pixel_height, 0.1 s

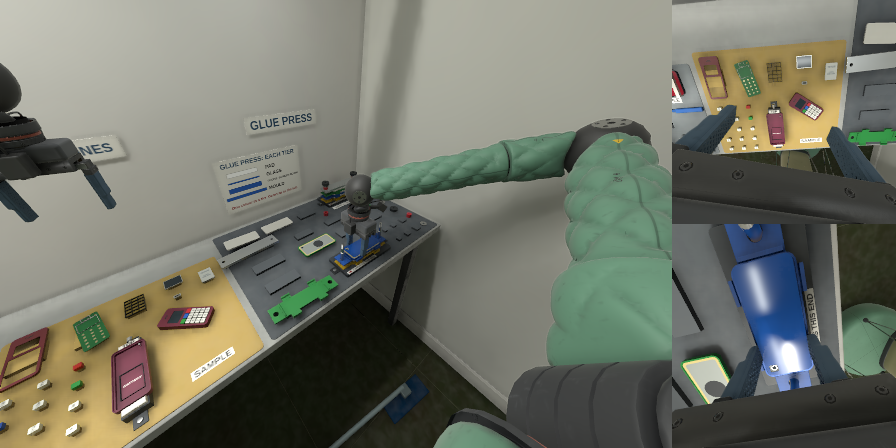R 69 498 561, 0 100 0, 64 0 -77, 55. L -511 229 368, 0 100 0, 92 0 38, 110. Base. Camera 551, 0 59 81, 100 0 0

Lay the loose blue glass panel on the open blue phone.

R355245053500500500513 L069207322500500500500 B500500500
